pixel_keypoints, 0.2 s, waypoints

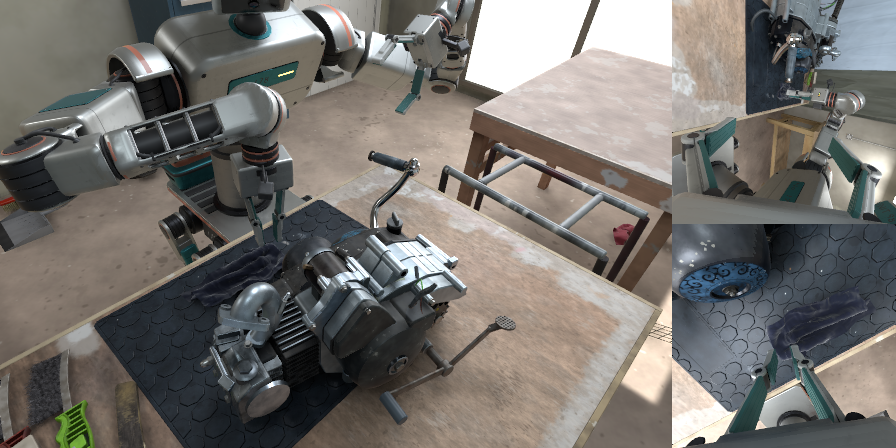R -135 19 877, -2 77 64, -91 25 -33, 24. L 117 -300 982, -60 78 -16, -42 -48 -77, 144. Camera 654, 3 -77 -64

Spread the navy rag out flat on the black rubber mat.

R418444487436516484414520491 L581241500537255497562336502
